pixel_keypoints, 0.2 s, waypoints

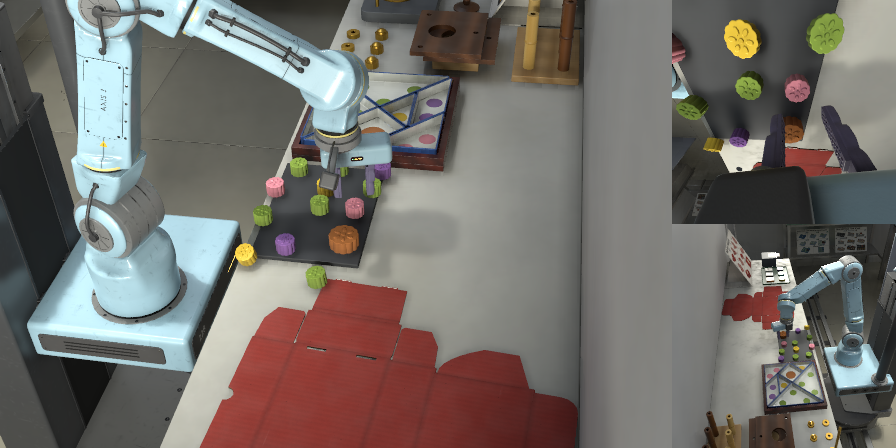R 9 -55 1431, 6 77 64, 100 -9 2, 38. Camera 942, -6 -77 -64

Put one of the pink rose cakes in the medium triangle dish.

R500358503486457503523452503
